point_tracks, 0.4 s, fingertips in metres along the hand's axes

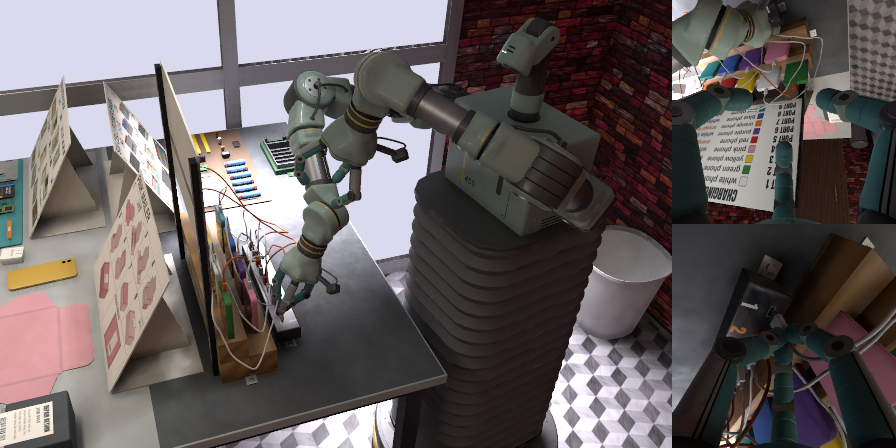R -115 178 1501, -40 82 42, -85 -16 -50, 0, tips 0 -5 146, 9 4 148, -9 4 148. L -18 -65 1204, -38 67 64, 44 74 -51, 62, tips 0 39 141, 34 -19 141, -34 -19 141. Base. Camera 1116, 3 -81 -59
0: (303.2, 260.9, 1.451)
1: (286.3, 304.9, 1.506)
2: (278.1, 304.0, 1.496)
3 thumb: (0.000, -0.005, 0.146)
4 index: (0.009, 0.004, 0.148)
5 middle: (-0.009, 0.004, 0.148)
10: (352.0, 134.9, 1.127)
11: (335.3, 203.1, 1.183)
12: (315.1, 169.8, 1.225)
13 thumb: (0.000, 0.039, 0.141)
14 index: (0.034, -0.019, 0.141)
15 middle: (-0.034, -0.019, 0.141)
base: (0.000, 0.000, 0.000)

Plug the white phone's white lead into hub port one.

0: (302.4, 263.6, 1.455)
1: (285.6, 307.4, 1.510)
2: (277.5, 306.5, 1.500)
3 thumb: (0.000, 0.002, 0.142)
4 index: (-0.004, -0.002, 0.141)
5 middle: (0.004, -0.003, 0.141)
10: (351.9, 134.9, 1.127)
11: (335.2, 203.1, 1.183)
12: (315.0, 169.8, 1.225)
